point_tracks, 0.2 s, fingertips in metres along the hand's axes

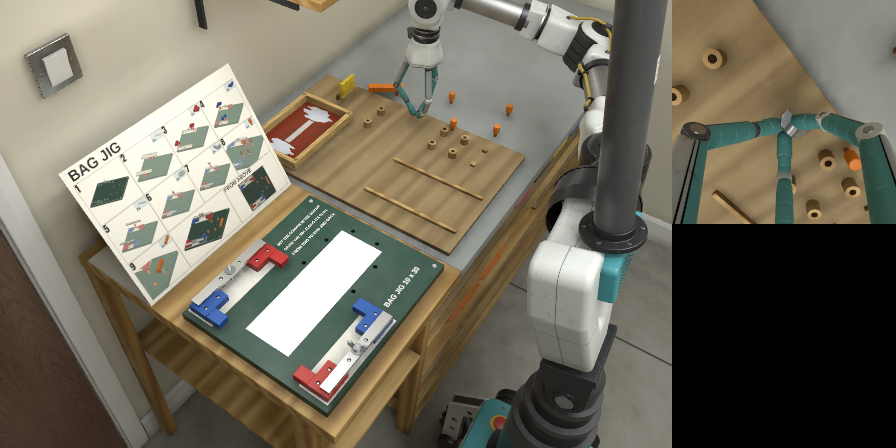R 198 -272 1547, 1 68 73, 97 18 -18, 6, tips 0 -8 198, 11 6 200, -6 4 198. Base. Camera 1004, -1 -68 -73
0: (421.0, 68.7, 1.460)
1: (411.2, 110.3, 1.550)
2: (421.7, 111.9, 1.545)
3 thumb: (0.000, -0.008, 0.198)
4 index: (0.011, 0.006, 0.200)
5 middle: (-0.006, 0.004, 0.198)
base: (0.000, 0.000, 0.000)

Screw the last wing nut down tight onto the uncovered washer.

0: (420.6, 77.1, 1.476)
1: (411.8, 117.7, 1.566)
2: (419.9, 119.0, 1.563)
3 thumb: (0.000, -0.003, 0.197)
4 index: (0.001, -0.001, 0.196)
5 middle: (-0.001, 0.004, 0.197)
